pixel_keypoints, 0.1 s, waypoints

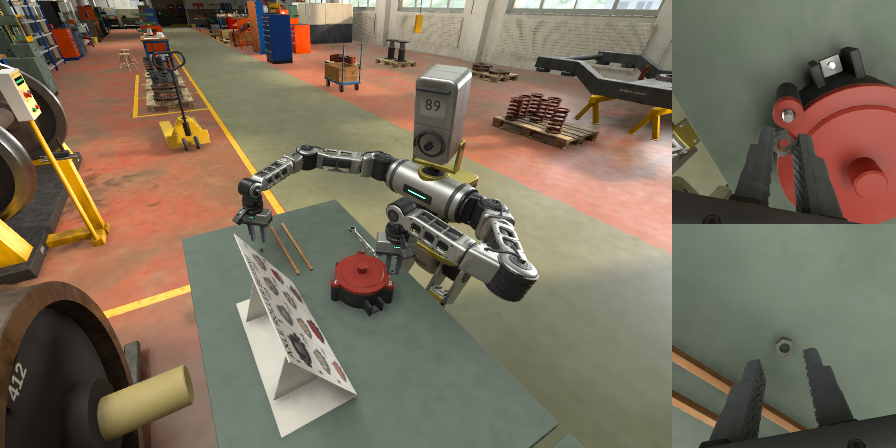R -287 52 1151, -1 82 58, -98 -12 16, 32. L 170 137 928, 0 82 57, -99 -8 11, 16. Base. Camera 774, 0 -82 -58

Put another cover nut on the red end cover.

R418479499 L559521495550568494559569495 B500500500
